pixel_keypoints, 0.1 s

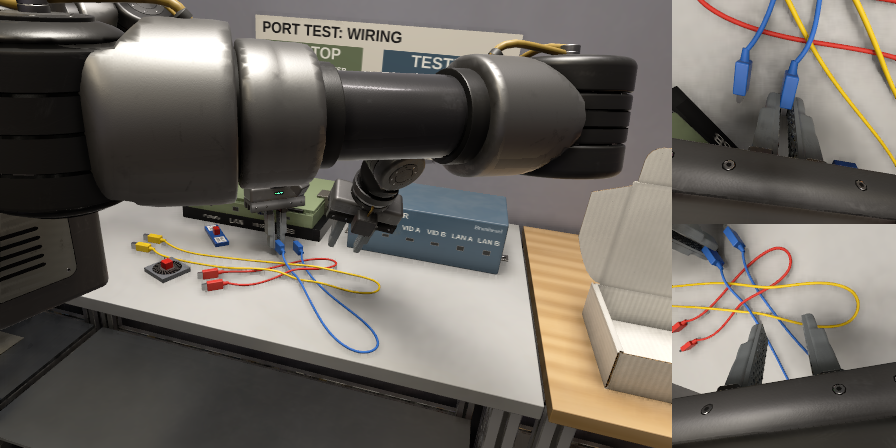R 17 30 833, -30 60 74, 95 24 19, 34. L -121 34 983, -1 94 34, -88 15 -44, 10. Base. Camera 476, 6 -91 -42

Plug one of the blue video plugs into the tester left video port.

R536459511493513509521528510 L438418488436506490445504486 B500500500
